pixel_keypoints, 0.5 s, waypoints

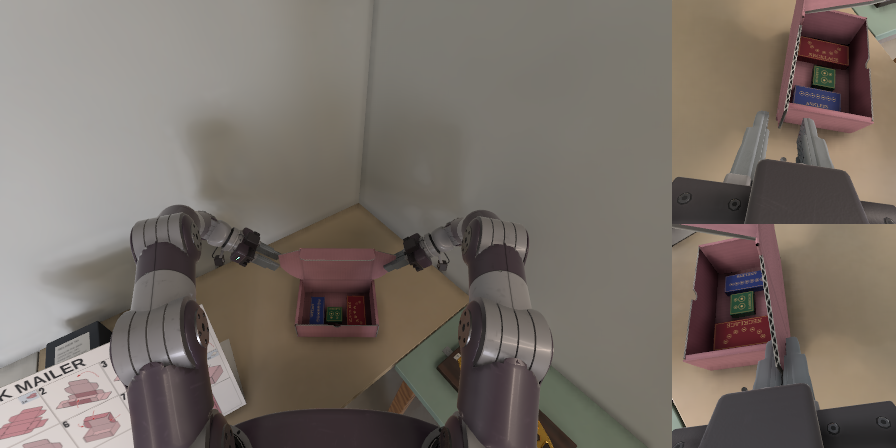R 160 126 844, -77 47 43, -1 -69 72, 6. L -183 110 828, 75 47 45, 0 69 -72, 30. Base. Camera 827, 0 -72 -69

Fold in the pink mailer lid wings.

R587535501552563505551557497 L416532515448569520451550518 B500500500
